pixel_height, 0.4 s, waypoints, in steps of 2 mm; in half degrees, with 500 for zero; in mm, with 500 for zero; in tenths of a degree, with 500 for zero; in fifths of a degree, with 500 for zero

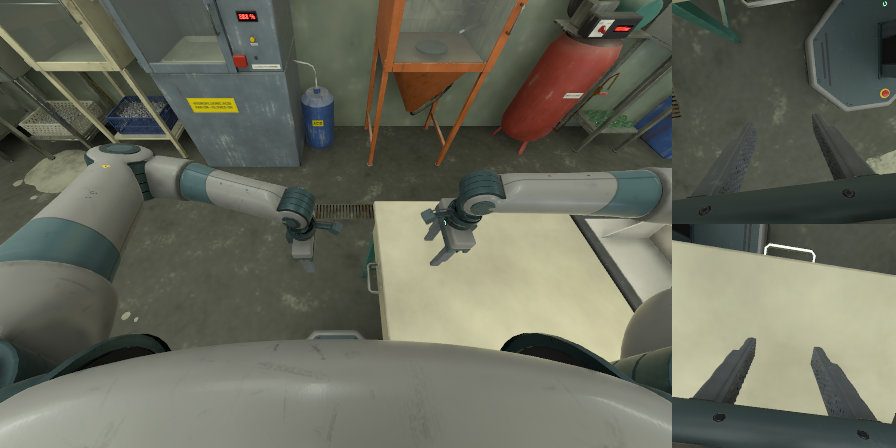R 283 601 284, 0 100 0, 1 0 100, 70. L -76 644 281, 3 100 1, 0 1 -100, 70. Base. Head 0 58. Camera 1564, 0 85 53, 100 0 0

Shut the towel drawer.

R431249481500500500500 L303251476500500503500 B500500500
